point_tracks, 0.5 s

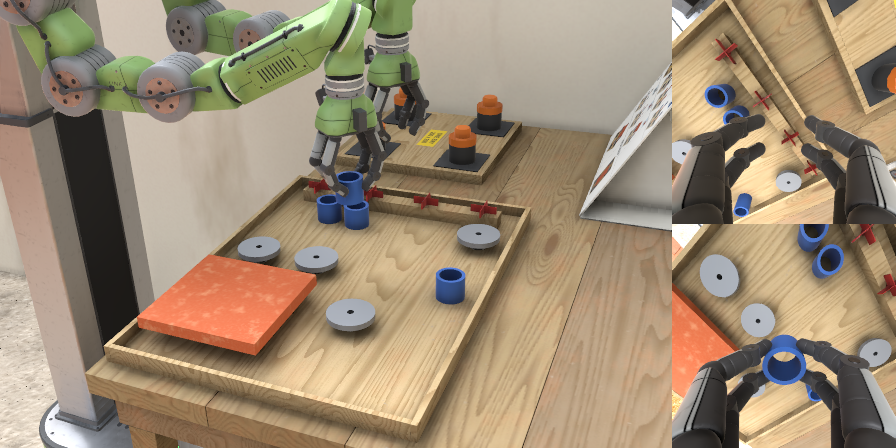R 21 -68 1329, 5 89 46, 87 -26 41, 25, tips 19 -20 146, 18 21 146, -18 20 146, -18 -20 146. L 109 -177 1536, 6 88 46, 86 -28 43, 43, tips 18 30 147, 18 -29 146, -18 -30 146, -18 29 146. Base. Camera 1515, -5 -89 -46
0: (344.9, 110.4, 1.274)
1: (335.6, 184.3, 1.320)
2: (360.0, 177.7, 1.339)
3: (0.019, -0.020, 0.146)
4: (0.018, 0.021, 0.146)
5: (-0.018, 0.020, 0.146)
6: (-0.018, -0.020, 0.146)
10: (391.9, 65.3, 1.480)
11: (407.2, 124.1, 1.549)
12: (379.3, 131.9, 1.522)
13: (0.018, 0.030, 0.147)
14: (0.018, -0.029, 0.146)
15: (-0.018, -0.030, 0.146)
16: (-0.018, 0.029, 0.146)
base: (0.000, 0.000, 0.000)

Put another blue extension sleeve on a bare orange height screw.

0: (337.5, 125.6, 1.215)
1: (332.2, 200.9, 1.265)
2: (350.3, 197.0, 1.275)
3: (0.018, -0.006, 0.140)
4: (0.018, 0.000, 0.137)
5: (-0.018, -0.002, 0.136)
6: (-0.018, 0.002, 0.137)
10: (355.2, 102.7, 1.436)
11: (366.2, 159.1, 1.517)
12: (349.2, 173.1, 1.464)
13: (0.018, 0.032, 0.147)
14: (0.018, -0.032, 0.146)
15: (-0.018, -0.033, 0.146)
16: (-0.018, 0.032, 0.147)
